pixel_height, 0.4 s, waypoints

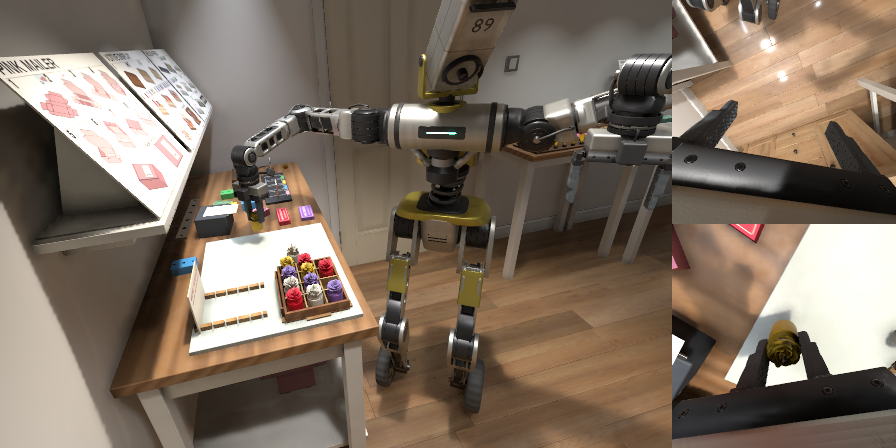R -298 505 1044, 0 100 0, 86 0 -51, 36. L 480 294 597, 0 100 0, 92 0 -38, 110. Base. Camera 597, -3 46 89, 100 7 0

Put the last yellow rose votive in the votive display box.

R278222131500500500498 L608197303
